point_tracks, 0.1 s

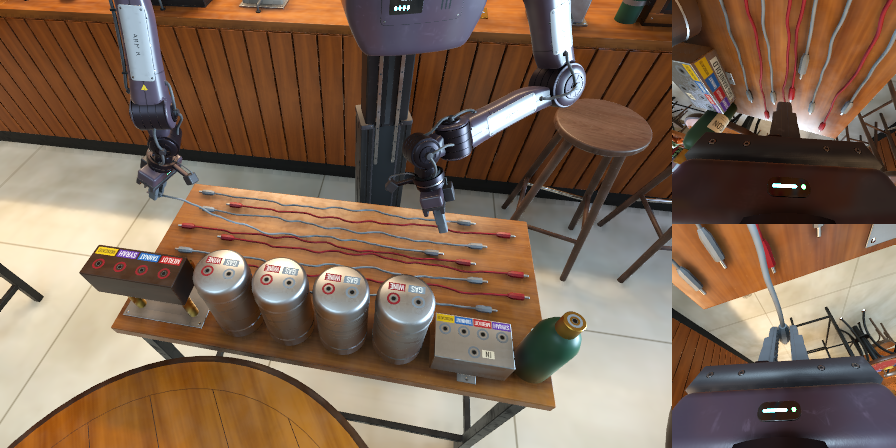R -482 -85 1023, -44 53 73, -34 65 -68, 15. L 259 8 924, 36 80 49, 24 -58 78, 0. Base. Camera 859, -3 -63 -78
0: (160.2, 162.6, 0.936)
1: (160.0, 187.6, 1.035)
2: (151.2, 195.4, 1.011)
10: (429.9, 184.2, 0.865)
11: (441.7, 223.7, 0.931)
12: (441.5, 228.6, 0.916)
base: (0.000, 0.000, 0.000)

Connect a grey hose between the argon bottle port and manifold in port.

0: (160.2, 162.6, 0.936)
1: (158.1, 189.2, 1.030)
2: (153.1, 193.7, 1.016)
10: (424.7, 191.8, 0.881)
11: (439.8, 225.3, 0.957)
12: (438.5, 236.5, 0.925)
